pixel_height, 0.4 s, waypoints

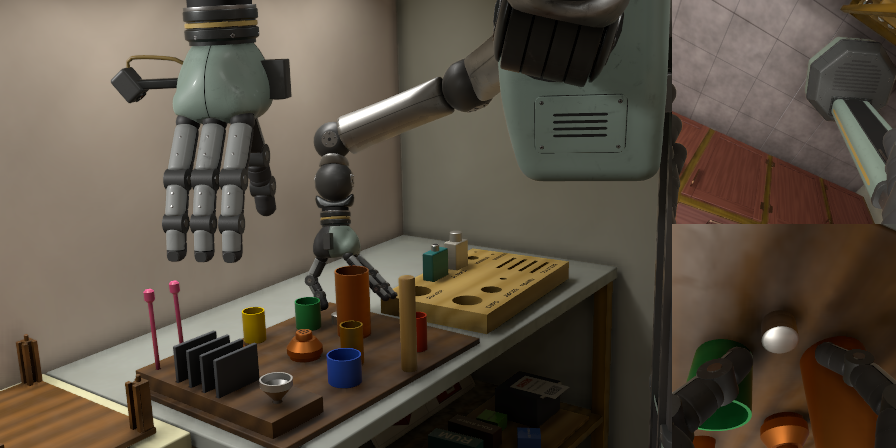R -23 546 1595, -2 96 -29, 95 -7 -29, 40, tips 0 -30 145, 23 103 129, 0 28 147, -23 101 131. L -92 167 717, 0 100 0, 24 0 97, 126, tips 0 76 145, 23 -74 147, 0 -74 147, -23 -74 147. Base. Camera 599, -1 24 97, 100 5 0

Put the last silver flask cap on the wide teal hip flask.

R338311032500500500501t500500500i500500500m500500500r500502498 L236217432500500500500 B500500500
